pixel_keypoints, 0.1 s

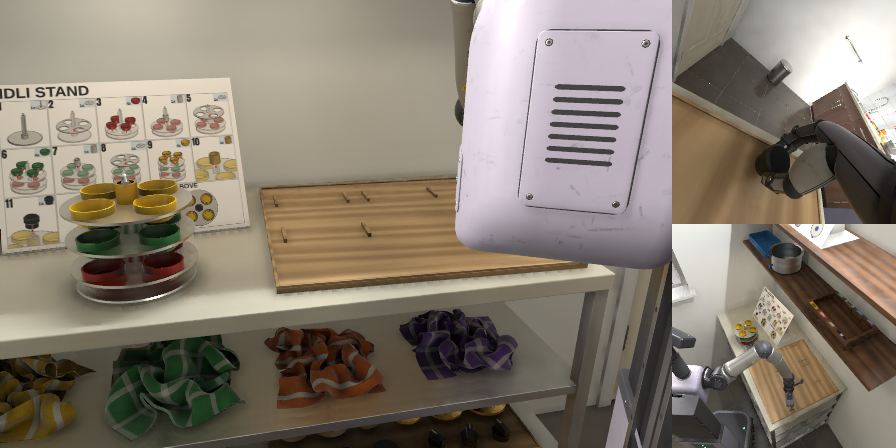R 336 -29 1008, 0 93 36, 98 8 -20, 32, tips 12 17 104, 20 62 105, 5 61 105, -8 34 51. Base. Camera 384, 0 -94 -35

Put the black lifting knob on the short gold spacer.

R693354489674452488696454491t502527492i498485496m500487496r500500499 B500500500
